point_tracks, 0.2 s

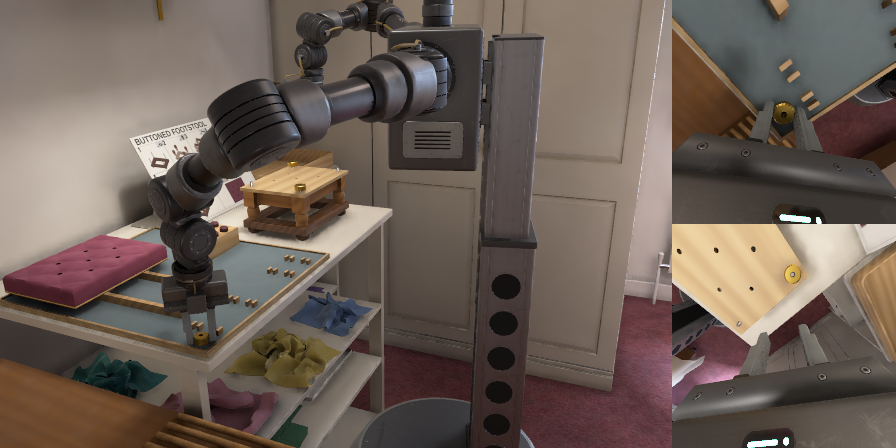R -65 -291 1812, 3 94 33, -60 -25 76, 41. L -249 204 1108, 0 89 46, 97 -11 23, 29. Base. Camera 575, -3 -94 -33
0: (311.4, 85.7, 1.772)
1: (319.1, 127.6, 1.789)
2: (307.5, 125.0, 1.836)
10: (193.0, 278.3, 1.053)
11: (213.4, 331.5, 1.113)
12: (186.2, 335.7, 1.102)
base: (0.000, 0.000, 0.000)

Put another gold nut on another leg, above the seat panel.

0: (311.3, 86.0, 1.773)
1: (319.1, 127.8, 1.789)
2: (307.5, 125.2, 1.836)
10: (192.9, 278.9, 1.053)
11: (210.6, 332.5, 1.112)
12: (189.0, 335.8, 1.104)
